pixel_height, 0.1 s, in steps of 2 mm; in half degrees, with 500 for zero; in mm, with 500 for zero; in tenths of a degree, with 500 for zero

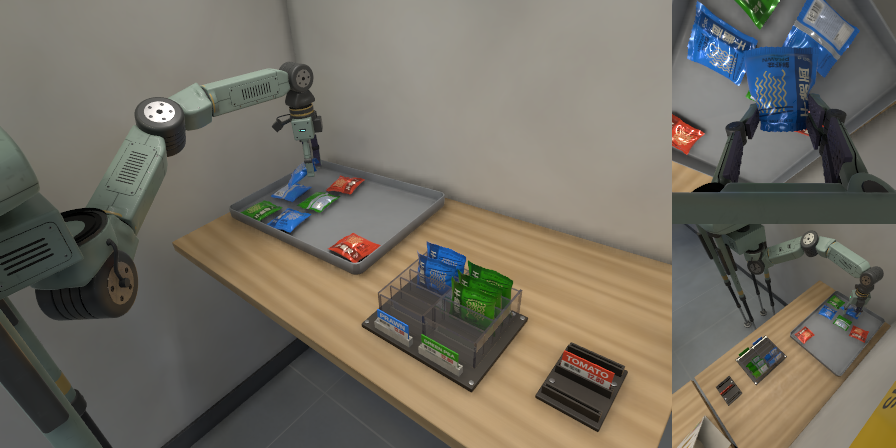R -130 495 1121, 1 100 2, 6 -2 100, 57. Base. Camera 1438, -7 53 85, 99 12 0

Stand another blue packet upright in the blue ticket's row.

R313160482504537497499 B500500500
